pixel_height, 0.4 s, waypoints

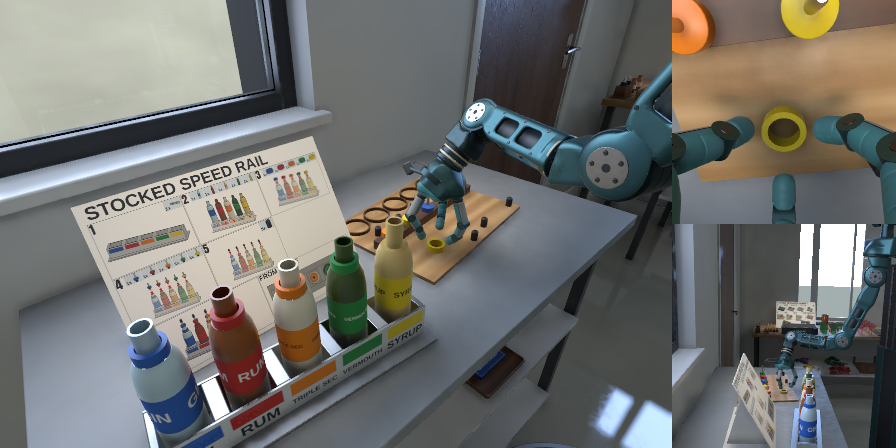R 192 448 681, -1 100 -1, 99 1 14, 50, tips 0 -33 152, 29 17 152, -28 16 152. Base. Camera 503, -3 52 85, 100 6 0

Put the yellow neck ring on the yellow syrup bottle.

R436232050501500500499t500500500i500500500m501500500 B500500500
